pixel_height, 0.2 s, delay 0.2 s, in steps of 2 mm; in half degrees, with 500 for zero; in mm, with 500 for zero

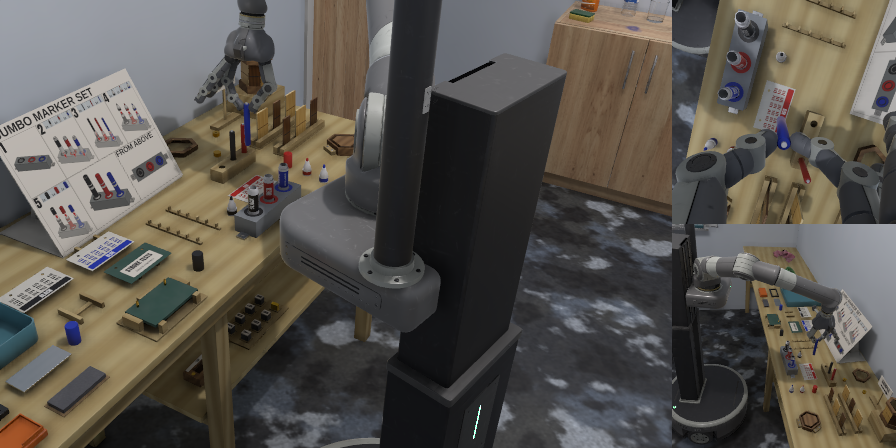R -187 680 1553, -8 99 -15, -97 -4 25, 10, tips 0 -18 176, 30 106 171, 0 16 178, -30 107 171. Camera 1717, 2 55 84, 100 -4 0

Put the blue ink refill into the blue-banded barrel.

R276108522499488500490t500504499i500500499m500494498r500506496
